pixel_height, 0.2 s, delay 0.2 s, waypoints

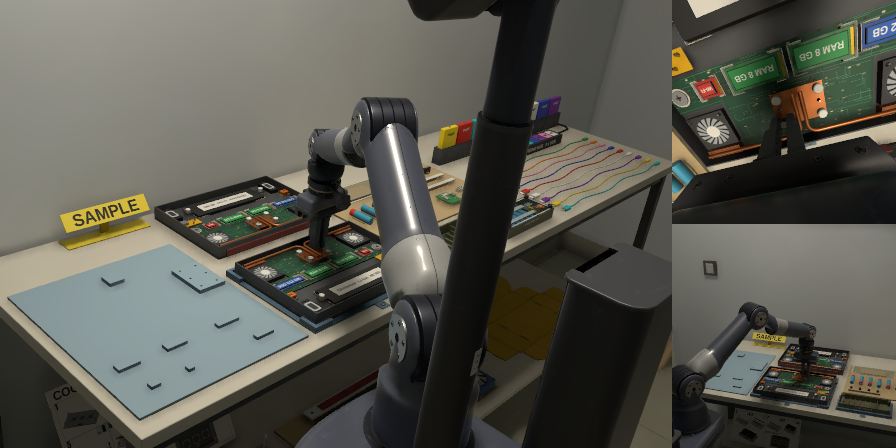R 40 770 1475, -1 100 1, -69 0 -72, 10. Base. Camera 809, 5 44 90, 99 -10 0

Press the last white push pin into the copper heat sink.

R316243036499500499496 B500500500
